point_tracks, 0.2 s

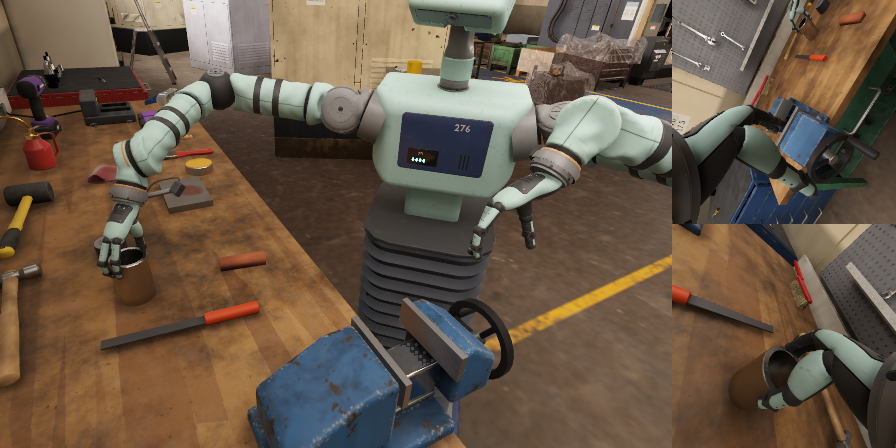R -395 75 771, -4 88 48, -23 46 -86, 59, tips 13 1 105, 19 73 105, 3 72 105. L 249 33 600, -1 94 33, 95 -9 29, 81, tips 13 10 103, 18 -89 104, 3 -90 105. Camera 1430, 4 -86 -50
0: (114.0, 206.1, 0.714)
1: (141.3, 251.7, 0.805)
2: (113.4, 274.2, 0.737)
3: (0.013, 0.001, 0.105)
4: (0.019, 0.073, 0.105)
5: (0.003, 0.072, 0.105)
10: (515.7, 165.5, 0.560)
11: (529.9, 242.0, 0.614)
12: (473.5, 249.1, 0.585)
13: (0.013, 0.010, 0.103)
14: (0.018, -0.089, 0.104)
15: (0.003, -0.090, 0.105)

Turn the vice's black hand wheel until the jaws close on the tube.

0: (112.3, 201.5, 0.708)
1: (137.4, 249.9, 0.793)
2: (114.5, 268.0, 0.738)
3: (0.015, 0.045, 0.096)
4: (0.017, 0.043, 0.099)
5: (0.004, 0.056, 0.101)
10: (516.1, 165.6, 0.559)
11: (530.2, 242.2, 0.614)
12: (473.8, 249.3, 0.585)
